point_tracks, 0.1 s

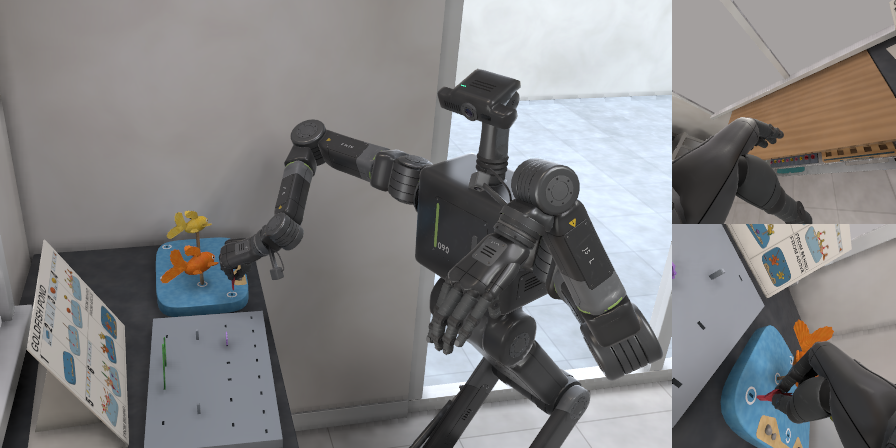R -263 132 1904, -21 54 81, -97 -4 -22, 0, tips 15 37 125, 17 49 125, 6 45 63, -10 43 56, -22 42 51. L 184 141 1062, -3 89 46, 81 -25 53, 96, tips 15 12 123, 21 -106 124, 4 -106 125, -13 -107 122, -28 -104 102. Base. Camera 1089, 3 -89 -46
0: (236.2, 250.8, 1.806)
1: (235.4, 275.2, 1.906)
2: (227.5, 275.0, 1.901)
3: (0.015, 0.037, 0.125)
4: (0.017, 0.049, 0.125)
5: (0.006, 0.045, 0.063)
6: (-0.010, 0.043, 0.056)
7: (-0.022, 0.042, 0.051)
10: (474.7, 248.9, 1.007)
11: (493.4, 310.0, 1.093)
12: (434.6, 336.0, 1.031)
13: (0.015, 0.012, 0.123)
14: (0.021, -0.106, 0.124)
15: (0.004, -0.106, 0.125)
16: (-0.013, -0.107, 0.122)
17: (-0.028, -0.104, 0.102)
base: (0.000, 0.000, 0.000)

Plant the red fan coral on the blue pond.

0: (236.2, 253.1, 1.808)
1: (235.4, 277.3, 1.908)
2: (227.5, 277.1, 1.904)
3: (0.017, 0.050, 0.120)
4: (0.018, 0.044, 0.122)
5: (0.006, 0.044, 0.063)
6: (-0.011, 0.044, 0.055)
7: (-0.021, 0.041, 0.052)
10: (474.5, 249.8, 1.006)
11: (493.3, 310.8, 1.092)
12: (434.4, 337.0, 1.031)
